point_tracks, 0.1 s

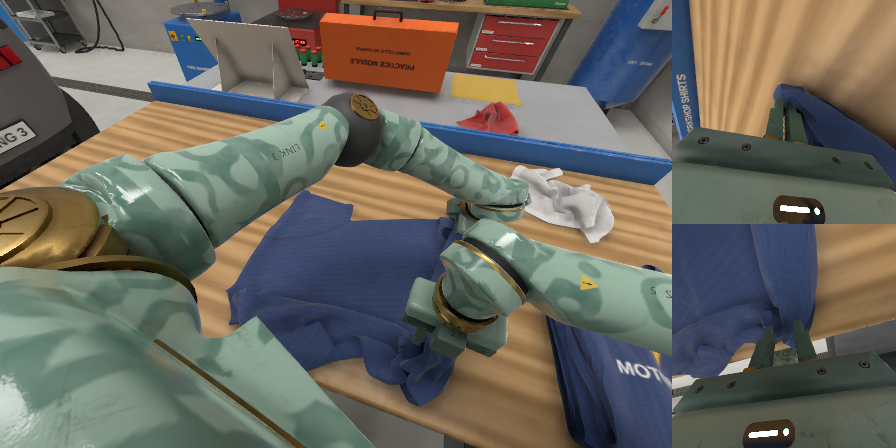R 146 180 411, -1 67 74, 91 31 -27, 27. L 293 -25 659, 8 9 99, -10 99 -8, 4. Base. Head 43 49. Camera 1332, 0 -66 -75
0: (457.7, 306.0, 0.322)
1: (415.0, 334.0, 0.417)
2: (445.5, 347.0, 0.404)
10: (474.9, 205.5, 0.540)
11: (453.5, 217.8, 0.658)
12: (454.1, 208.0, 0.660)
base: (0.000, 0.000, 0.000)
head: (0.750, 0.851)

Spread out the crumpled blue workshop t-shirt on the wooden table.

0: (449.9, 305.1, 0.329)
1: (410.3, 334.8, 0.422)
2: (440.7, 344.2, 0.413)
10: (474.9, 205.6, 0.540)
11: (453.5, 217.4, 0.658)
12: (454.1, 208.4, 0.660)
